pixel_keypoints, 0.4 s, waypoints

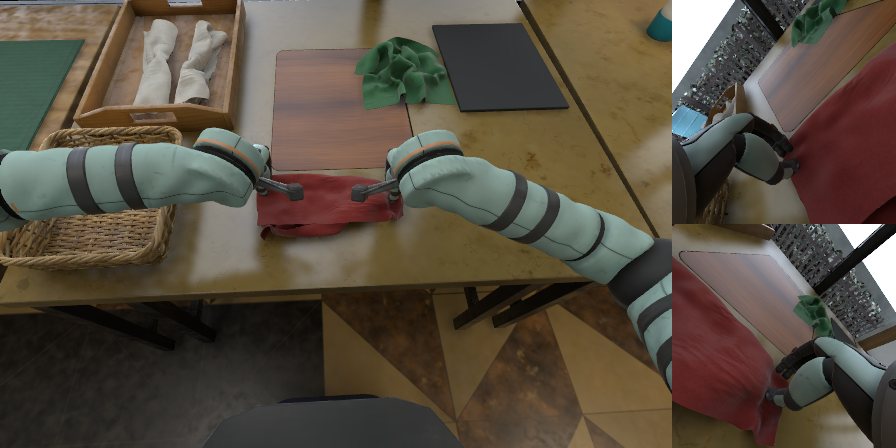R 96 -61 570, -1 48 88, 5 -88 48, 23, tips 13 22 104, 17 58 106, 3 58 106. L -123 -67 571, -2 46 89, 5 89 -46, 12, tips 14 -28 103, 17 -52 104, 4 -55 104. Base. Head -3 46. Camera 483, 1 -48 -88

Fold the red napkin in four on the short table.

R568376505555465502554431506t500500500i500500500m500500500 L415372505428456502429430506t499504502i501498502m500501500 B500500500
